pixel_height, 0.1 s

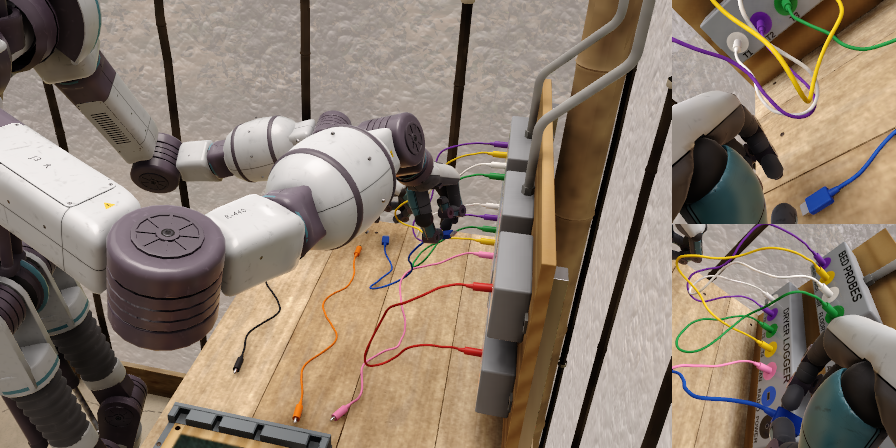R 195 636 998, 29 95 -14, 57 -5 82, 2, tips 28 42 134, 27 73 135, 9 56 78. L 122 826 1358, 8 99 9, -99 7 12, 14, tips 24 -34 133, 26 -83 135, 9 -54 93. Base. Camera 872, 0 52 85, 100 0 0

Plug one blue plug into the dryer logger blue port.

R449229240504480498498t503519489i503486492m500500500 L386220046500500500501t499500500i500500500m500500500 B500500500
